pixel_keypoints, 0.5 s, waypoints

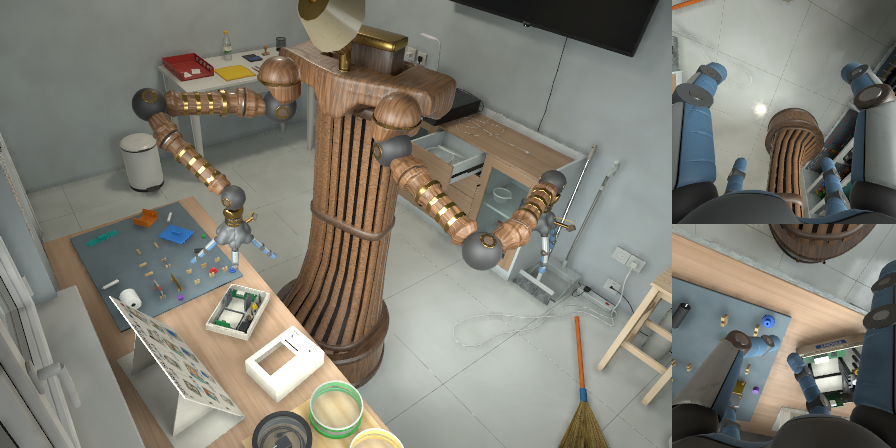R -372 137 1718, -11 80 59, 22 60 -77, 21, tips 0 -21 179, 144 0 160, 0 20 179, -144 0 160. L 684 87 1690, -7 78 62, 23 61 -75, 195, tips 0 110 179, 110 0 179, 0 -110 179, -110 0 179. Base. Camera 1279, 6 -79 -62

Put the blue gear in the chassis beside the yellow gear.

R395519530394550529398563527t500500500i503500498m500500500r498500498 L697495500703565500671507500 B500500500
